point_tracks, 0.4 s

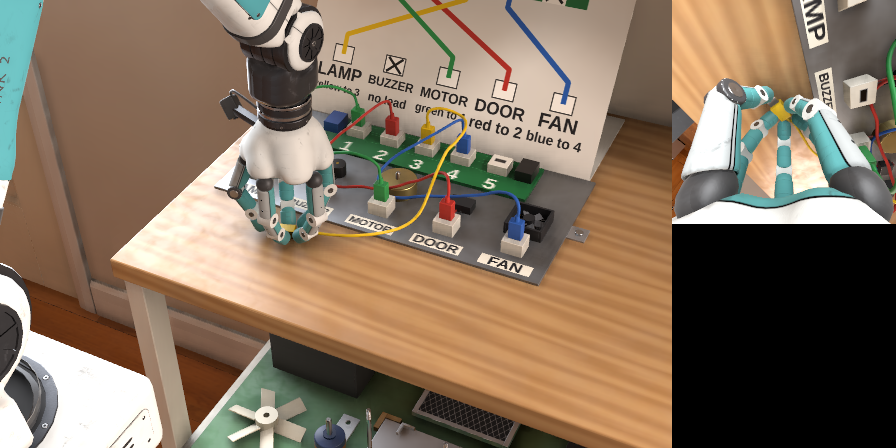R -55 0 1205, 0 78 63, 98 12 -16, 30, tips 0 -33 147, 13 -4 149, 11 14 147, -11 15 147, -15 -4 149. Base. Camera 1583, -4 -78 -62
0: (284.8, 138.3, 1.129)
1: (267.8, 220.2, 1.209)
2: (309.1, 225.4, 1.201)
3: (0.000, -0.033, 0.147)
4: (0.013, -0.004, 0.149)
5: (0.011, 0.014, 0.147)
6: (-0.011, 0.015, 0.147)
7: (-0.015, -0.004, 0.149)
base: (0.000, 0.000, 0.000)

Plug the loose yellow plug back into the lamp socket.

0: (275.4, 142.5, 1.107)
1: (259.8, 229.1, 1.182)
2: (303.2, 228.4, 1.181)
3: (0.000, -0.032, 0.146)
4: (0.006, -0.005, 0.146)
6: (-0.010, 0.015, 0.147)
7: (-0.012, -0.004, 0.148)
